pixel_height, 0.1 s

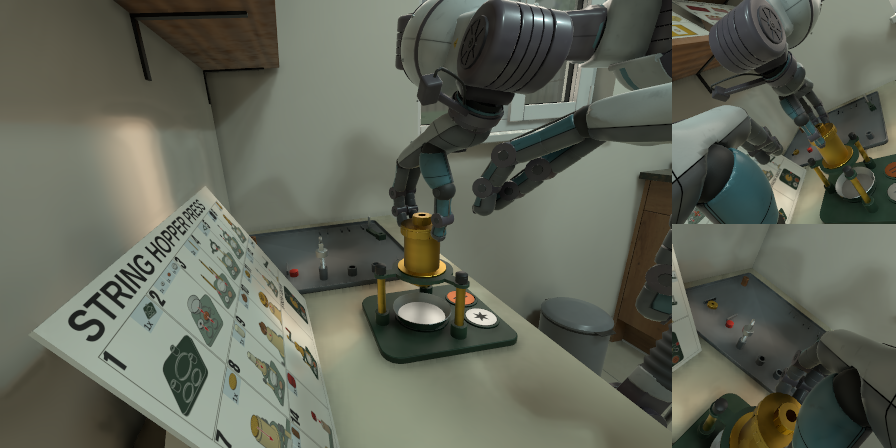R 129 153 468, -2 100 0, -32 -1 95, 60, tips 21 17 153, 34 98 154, 8 98 154. L 197 110 251, -27 90 35, 54 45 -71, 119, tips 21 14 152, 30 -130 154, 6 -130 154. Base. Camera 344, -2 30 95, 100 7 0

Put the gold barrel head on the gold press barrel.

R421221189500496499486t500499500i501500500m500499500 L566240234t500500500i500500500m500500500 B500500500
